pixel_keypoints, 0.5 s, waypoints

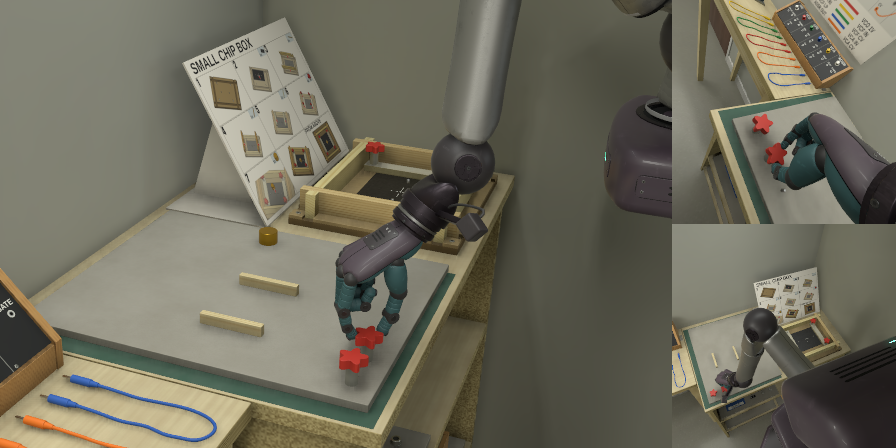R 39 130 1122, -4 91 41, -96 8 -27, 13, tips 15 27 124, 15 67 126, 6 43 74, -10 40 66, -22 39 59. Base. Camera 630, 4 -91 -41

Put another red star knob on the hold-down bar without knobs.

R536526501538653499523656502t501511498i501488497m500500497r500500497l501500497 B500500500
